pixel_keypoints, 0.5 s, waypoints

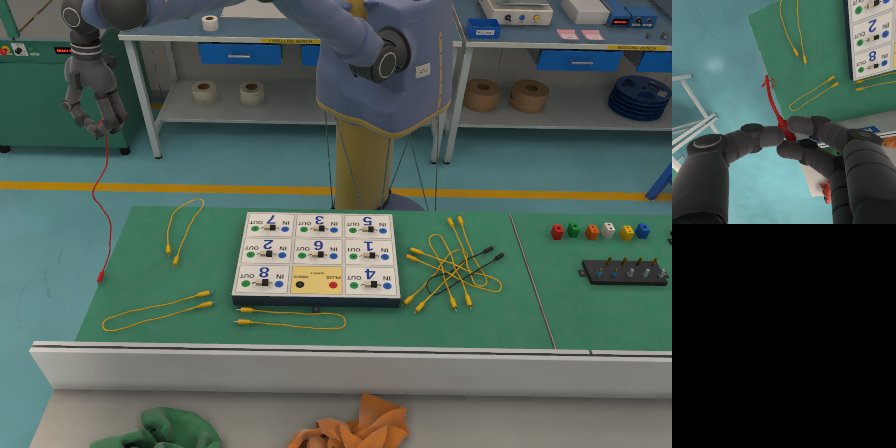R -543 -210 1226, -15 79 59, 92 33 -20, 0, tips 0 -11 158, 15 12 160, -15 2 156. Base. Camera 1194, 2 -73 -68

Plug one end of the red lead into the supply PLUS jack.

R255286501257358502266363501t500508495i500488493m500500500 B500500500
